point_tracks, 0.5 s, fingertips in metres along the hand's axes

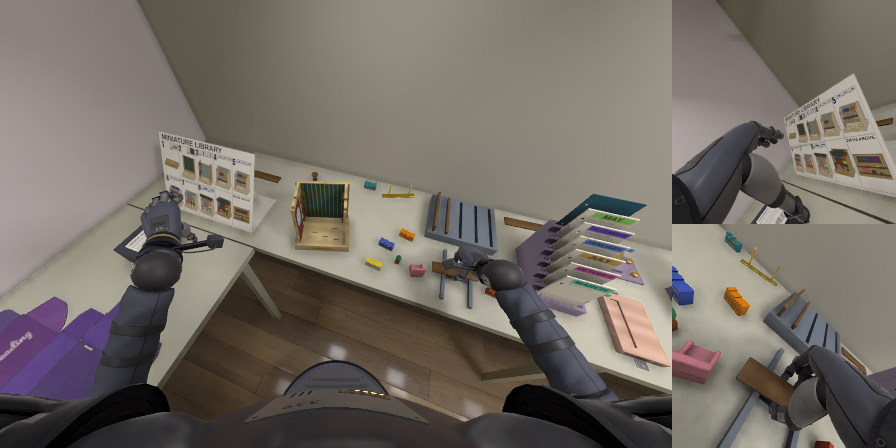R 379 146 712, 1 60 80, 25 -78 58, 20, tips 15 21 124, 15 69 125, 6 44 69, -10 40 61, -21 40 55. L -397 -15 590, -27 1 96, 32 94 8, 96, tips 15 12 123, 21 -106 124, 4 -106 125, -13 -107 122, -28 -104 102. Base. Head 0 52. Camera 671, 0 -62 -79
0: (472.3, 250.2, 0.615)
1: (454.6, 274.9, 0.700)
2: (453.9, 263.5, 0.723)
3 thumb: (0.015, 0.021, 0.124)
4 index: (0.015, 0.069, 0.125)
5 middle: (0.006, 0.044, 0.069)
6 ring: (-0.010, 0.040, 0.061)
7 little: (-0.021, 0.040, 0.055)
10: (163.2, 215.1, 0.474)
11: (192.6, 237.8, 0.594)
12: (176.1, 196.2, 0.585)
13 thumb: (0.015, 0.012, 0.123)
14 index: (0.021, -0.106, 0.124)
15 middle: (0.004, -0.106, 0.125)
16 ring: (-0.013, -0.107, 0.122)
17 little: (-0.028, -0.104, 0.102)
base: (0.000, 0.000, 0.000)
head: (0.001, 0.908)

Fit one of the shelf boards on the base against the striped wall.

0: (470.9, 236.8, 0.586)
1: (452.5, 262.0, 0.675)
2: (452.0, 254.7, 0.690)
3 thumb: (0.016, 0.034, 0.122)
4 index: (0.017, 0.057, 0.123)
5 middle: (0.007, 0.044, 0.064)
6 ring: (-0.010, 0.041, 0.056)
7 little: (-0.021, 0.040, 0.052)
